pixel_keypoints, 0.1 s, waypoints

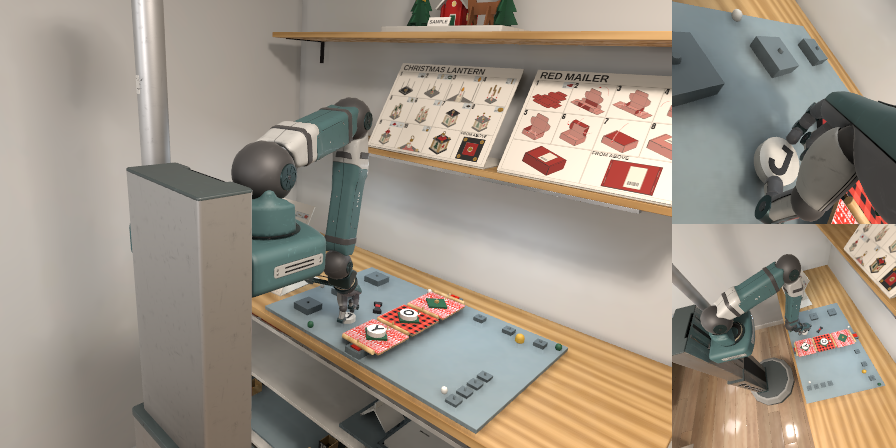R 34 266 1419, -3 95 30, 45 -25 86, 27, tips 16 18 107, 17 75 107, 6 44 64. Base. Camera 1582, 5 -95 -30

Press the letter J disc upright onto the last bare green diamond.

R515569496510632501514625492t500506499i501495499m500501500 B500500500
